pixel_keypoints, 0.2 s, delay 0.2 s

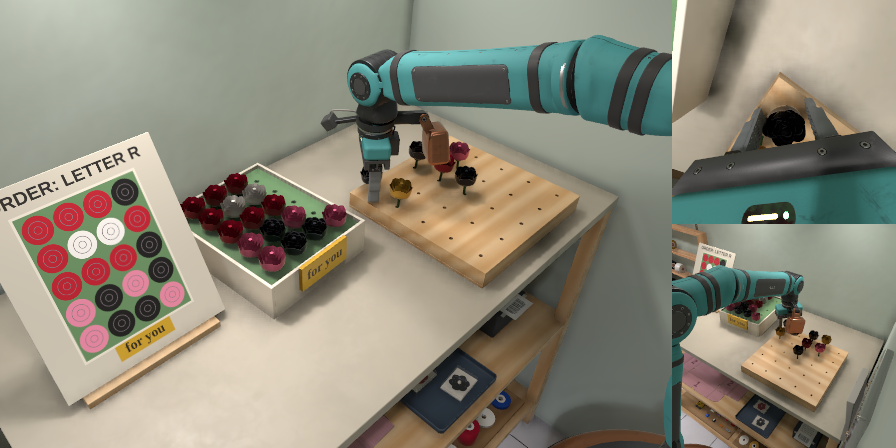R 70 -74 1150, -1 78 63, -6 -62 78, 56. Camera 1515, 1 -78 -63

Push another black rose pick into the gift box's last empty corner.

R539341484538442484534408485
